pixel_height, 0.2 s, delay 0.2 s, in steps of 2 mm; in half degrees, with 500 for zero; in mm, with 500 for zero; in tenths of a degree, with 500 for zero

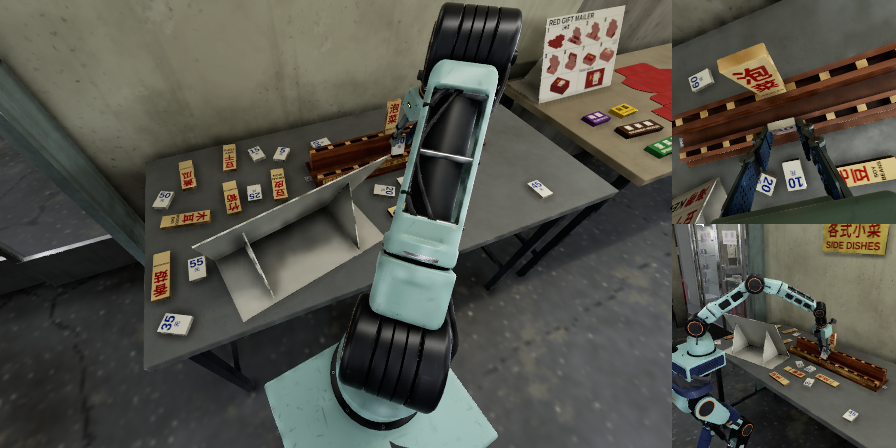R 207 553 756, -18 94 28, 93 8 35, 40. Base. Camera 1459, 0 80 60, 100 0 0

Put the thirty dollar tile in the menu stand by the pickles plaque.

R401140446501500500489
